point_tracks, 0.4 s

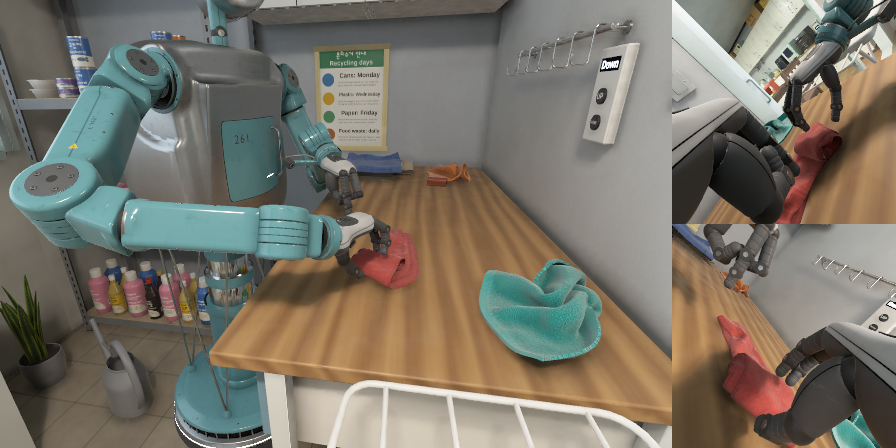R 59 64 620, 39 66 64, 61 -71 36, 46, tips 15 17 124, 21 78 125, 4 77 125. L 28 -29 744, 23 97 -2, -46 13 88, 0, tips 21 -44 80, 17 -47 124, 6 -43 75. Base. Camera 1163, -2 -93 -36
0: (342.7, 213.1, 0.543)
1: (357.0, 272.2, 0.608)
2: (377.9, 245.2, 0.632)
3: (0.015, 0.017, 0.124)
4: (0.021, 0.078, 0.125)
5: (0.004, 0.077, 0.125)
10: (335.4, 156.0, 0.746)
11: (345.8, 210.3, 0.753)
12: (350.3, 208.9, 0.735)
13: (0.021, -0.044, 0.080)
14: (0.017, -0.047, 0.124)
15: (0.006, -0.043, 0.075)
base: (0.000, 0.000, 0.000)

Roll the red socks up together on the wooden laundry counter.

0: (342.6, 220.3, 0.547)
1: (357.1, 278.1, 0.612)
2: (377.8, 251.1, 0.635)
4: (0.021, 0.077, 0.125)
5: (0.004, 0.076, 0.125)
10: (335.4, 155.8, 0.746)
11: (345.8, 210.2, 0.753)
12: (350.3, 208.7, 0.735)
13: (0.021, -0.045, 0.080)
14: (0.016, -0.048, 0.125)
